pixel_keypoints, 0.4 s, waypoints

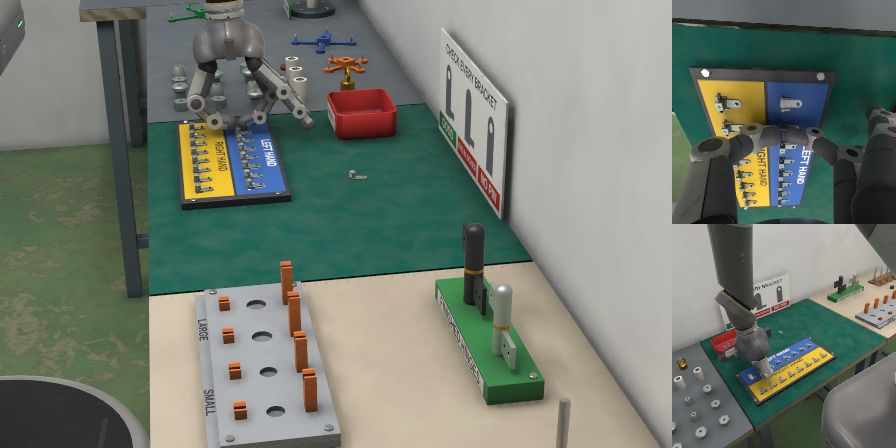R -158 -157 1811, 9 94 33, 99 -13 10, 1, tips 0 -14 158, 30 111 168, 0 10 160, -30 110 168. Camera 1446, -2 -90 -43

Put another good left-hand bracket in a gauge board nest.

R393245500393356500411353500t500497500i500501499m500504500r500501499
